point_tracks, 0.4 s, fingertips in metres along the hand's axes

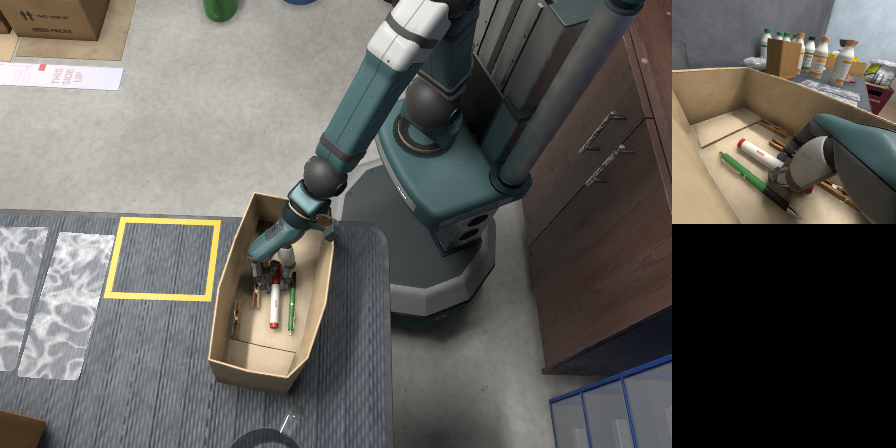R -113 116 1032, 7 84 54, -98 15 -12, 4, tips 15 34 125, 15 62 126, 6 44 74. Camera 1745, 4 -43 -90
0: (266.4, 231.8, 0.966)
1: (281.3, 283.7, 1.033)
2: (268.6, 285.8, 1.030)
3 thumb: (0.015, 0.034, 0.125)
4 index: (0.015, 0.062, 0.126)
5 middle: (0.006, 0.044, 0.074)

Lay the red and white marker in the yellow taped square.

0: (266.5, 229.6, 0.957)
1: (280.6, 282.2, 1.024)
2: (269.9, 284.0, 1.022)
3 thumb: (0.015, 0.038, 0.124)
4 index: (0.015, 0.058, 0.124)
5 middle: (0.006, 0.044, 0.070)
